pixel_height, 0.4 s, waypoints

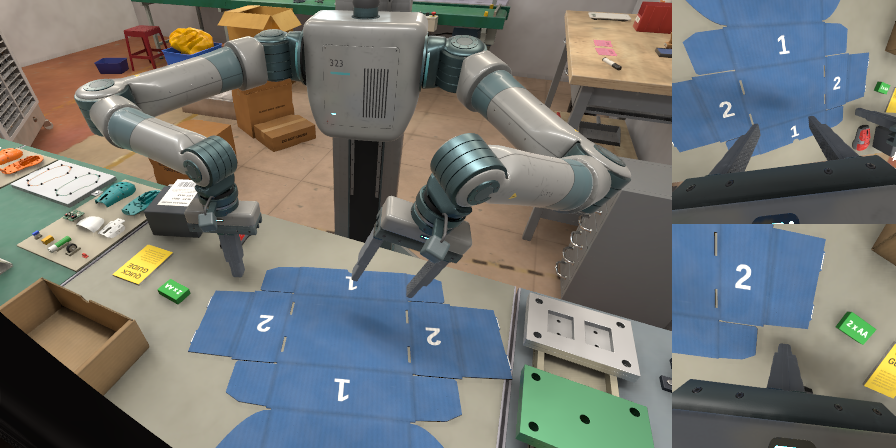R -215 570 556, 1 100 0, -99 1 11, 0. L 77 481 440, -31 94 17, -94 -33 10, 90. Base. Camera 595, -1 63 78, 100 1 0

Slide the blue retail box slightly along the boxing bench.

R237268025500500500501 L377283131488499475500 B500500500
